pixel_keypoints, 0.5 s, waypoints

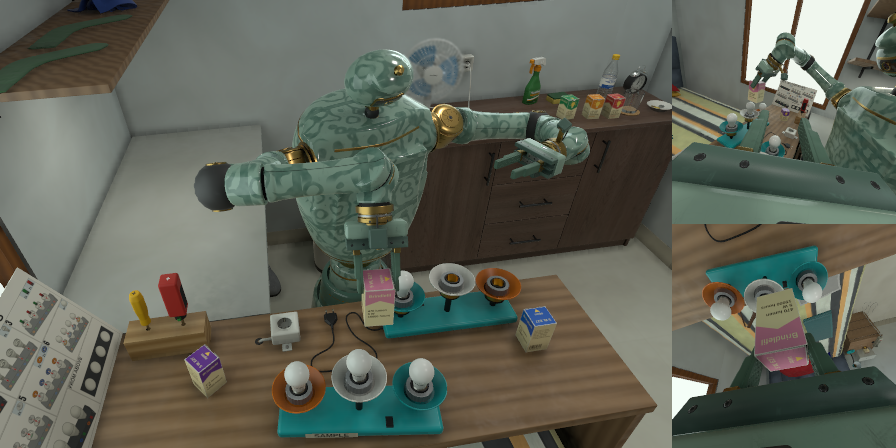R 78 114 852, 5 99 13, 100 -6 2, 54. L 395 -128 1050, -88 31 -36, -47 -52 71, 42. Base. Camera 949, -3 -79 -61

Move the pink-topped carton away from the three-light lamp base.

R427526443415628444453622447 L707396500 B500500500
